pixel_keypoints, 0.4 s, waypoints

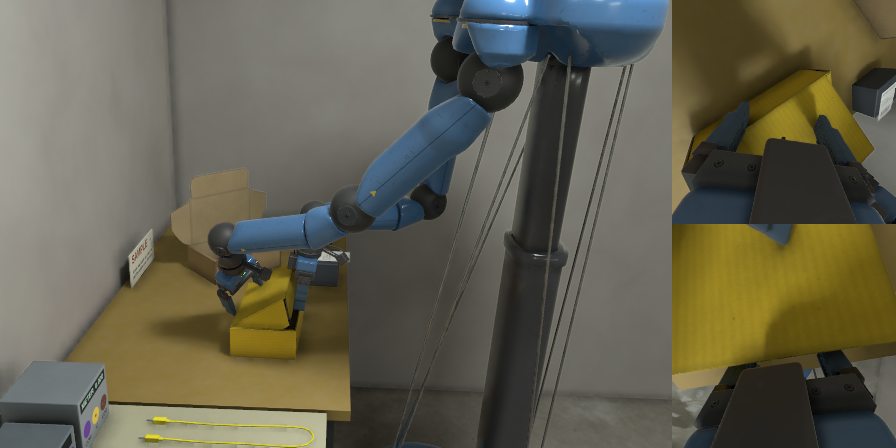R -89 187 1532, -17 92 34, 4 -34 94, 80. L -231 180 1515, 9 65 75, 57 -65 50, 94. Base. Camera 798, 4 -94 -34

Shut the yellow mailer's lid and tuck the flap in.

R472543499465620499468593499 L403563512424593506396631504 B500500500
